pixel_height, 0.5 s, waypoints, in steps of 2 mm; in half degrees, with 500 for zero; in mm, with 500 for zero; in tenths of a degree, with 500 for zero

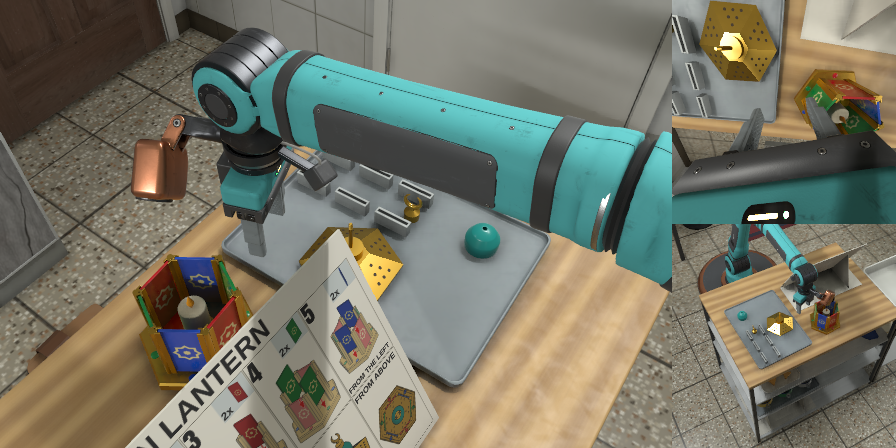R -99 626 524, -1 100 0, -28 -1 -96, 60. Base. Camera 1581, -2 77 64, 100 2 0

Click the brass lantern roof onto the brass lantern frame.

R346207469501517500500 B500500500
